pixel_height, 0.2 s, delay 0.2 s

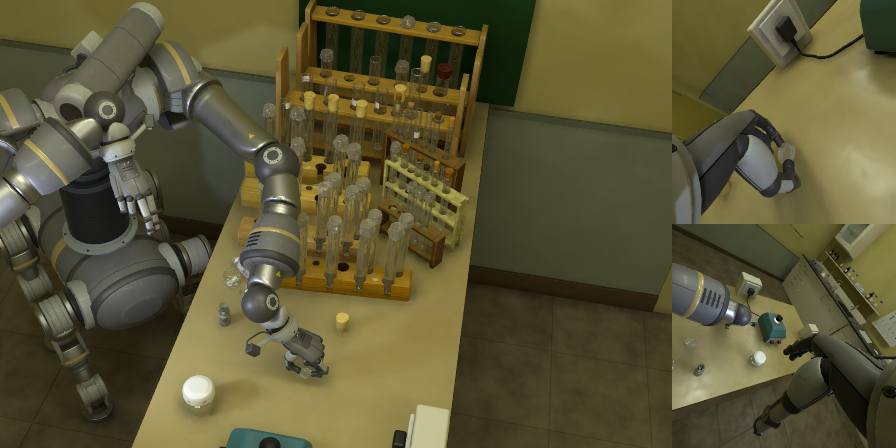R -329 1154 1197, 1 100 0, 50 0 -87, 81, tips 13 -11 103, 20 89 104, 5 90 105, -9 34 56, -18 33 51. L -18 1482 1070, 0 100 0, -97 0 24, 11, tips 14 -22 90, 15 -54 92, 5 -37 55, -8 -35 49, -18 -35 45. Camera 1501, 2 70 71, 100 -3 0

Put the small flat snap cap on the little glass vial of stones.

R143211346t500500500i500500500m500500500r500500500l500500500 L282360019500500500497t499500499i500504498m500501502r500500500l500501501
